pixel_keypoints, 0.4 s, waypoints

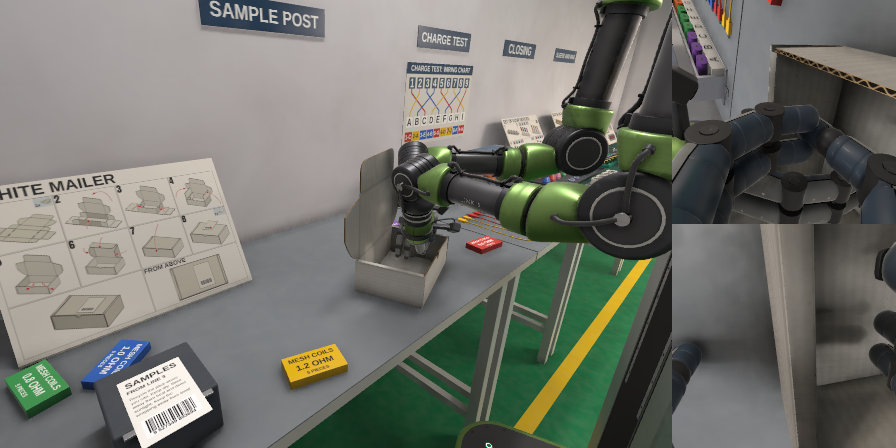R 197 60 960, -8 97 23, -45 17 -88, 112, tips 0 -65 146, 12 65 147, -12 64 147. L 225 26 884, 39 21 89, -25 96 -12, 0, tips 0 16 146, 12 12 135, -12 12 135. Base. Camera 432, 0 -93 -37

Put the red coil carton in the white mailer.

R588414469588478476571489470t500499499i500501500m500501500 L563473334571507356574489359t500496499i500477511m500477511 B500500500
